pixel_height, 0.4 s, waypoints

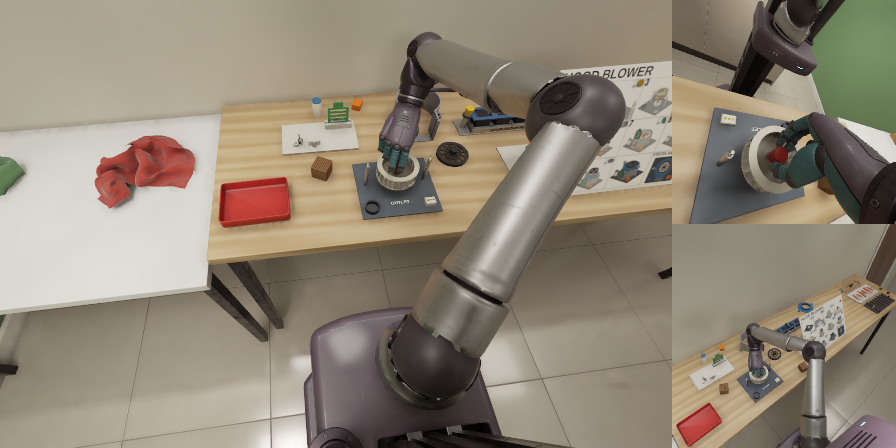R 155 564 518, -2 100 0, -38 -1 -93, 23, tips 15 28 124, 24 67 125, 6 65 125, -10 40 66, -21 39 60. Base. Camera 646, 0 86 52, 100 0 0

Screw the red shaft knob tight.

R398162082500496499477t502522493i498490498m499490496r500501498l500501498 B500500500
